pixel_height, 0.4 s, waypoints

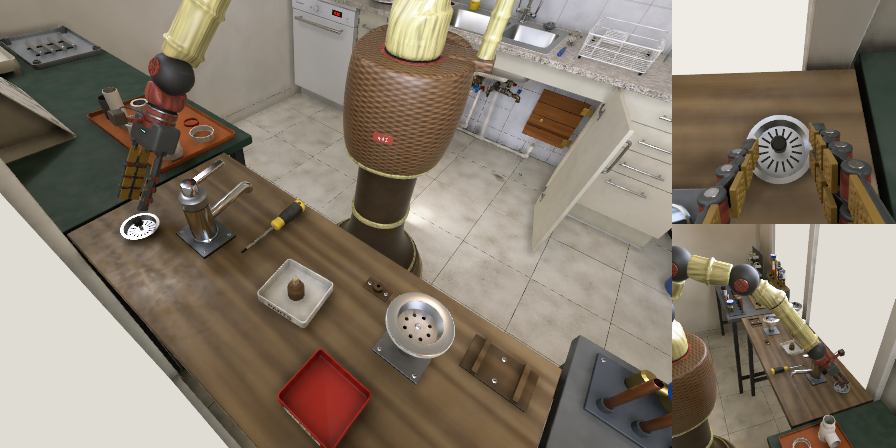R -414 532 550, -37 81 -46, -78 0 62, 46. Base. Camera 621, 5 73 68, 100 -6 0

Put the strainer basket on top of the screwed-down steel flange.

R139199075500500500500 B500500500
